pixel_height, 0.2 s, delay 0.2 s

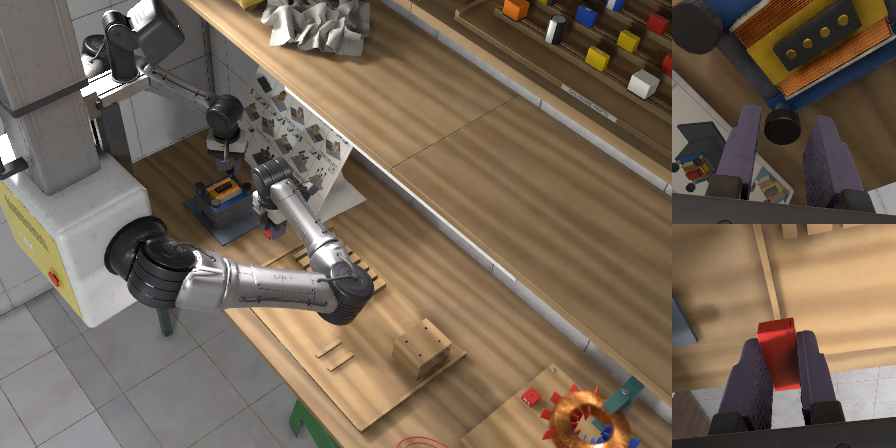R -100 1391 1227, 0 100 0, 64 0 -77, 20. L -231 1421 1472, 0 100 0, -99 0 10, 32. Base. Camera 1544, 3 74 67, 100 -3 0

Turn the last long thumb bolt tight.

R273228153500500500481 L229168108500500500500 B500500500
